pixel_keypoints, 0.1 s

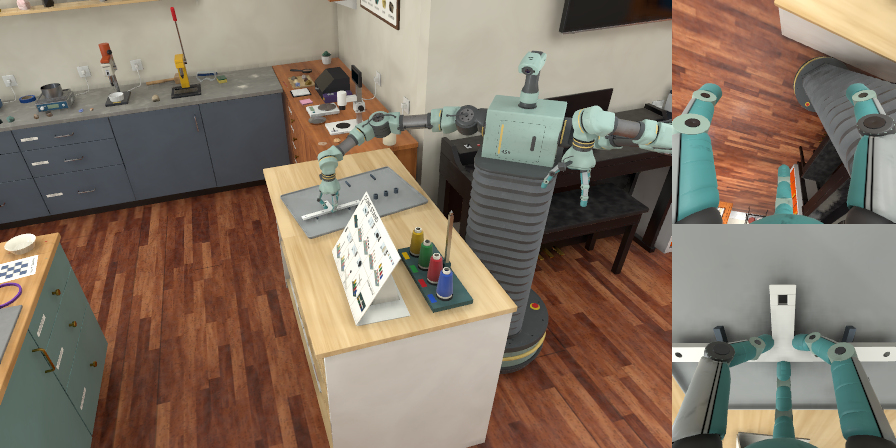R -22 -77 2212, 5 82 57, 99 1 -11, 27, tips 0 -22 146, 17 9 146, -20 11 146. L 767 -113 1584, 6 82 57, -90 -21 38, 142, tips 0 82 147, 71 -41 147, -71 -41 147. Base. Camera 1232, -5 -82 -57

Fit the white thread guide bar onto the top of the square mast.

R493429492490464491497464492t500508497i488495495m512495495 L741398500 B500500500
